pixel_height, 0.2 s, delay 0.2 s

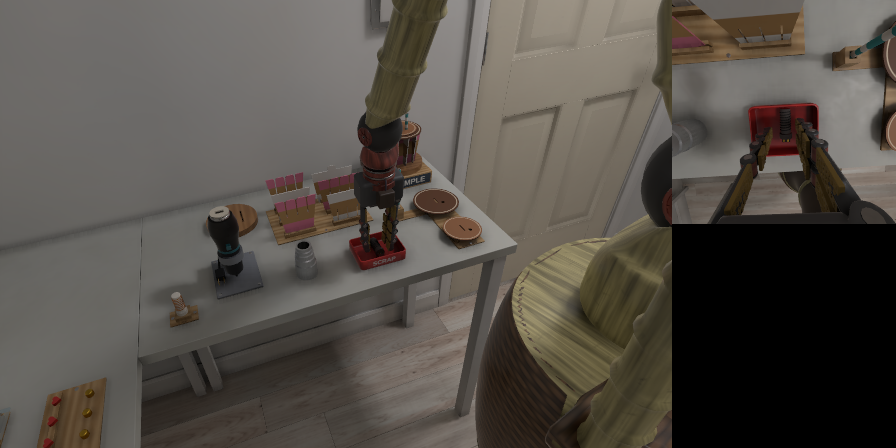R 55 624 749, -2 100 5, 95 0 30, 38. Base. Camera 667, -4 61 79, 100 6 0

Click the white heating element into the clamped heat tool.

R376239043500500500503 B500500500
